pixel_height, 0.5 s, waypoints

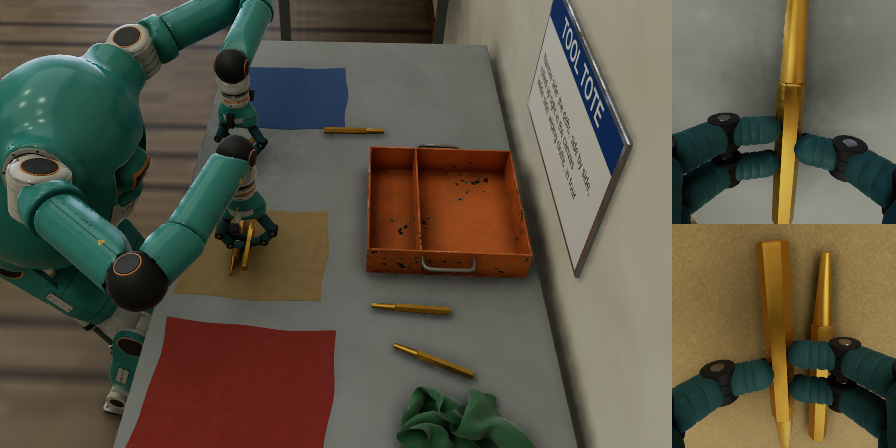R -181 992 918, 0 100 -1, -100 0 4, 8, tips 0 -15 130, 12 11 130, -12 11 130. L -220 989 1208, 0 100 0, 94 0 -33, 8, tips 0 15 131, 12 -10 131, -12 -11 131. Base. Camera 1022, 0 71 70, 100 0 0

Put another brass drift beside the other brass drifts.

R243244022500500500492t500508495i500494497m500494497 L242152033501499500492t500491495i500507496m500507496
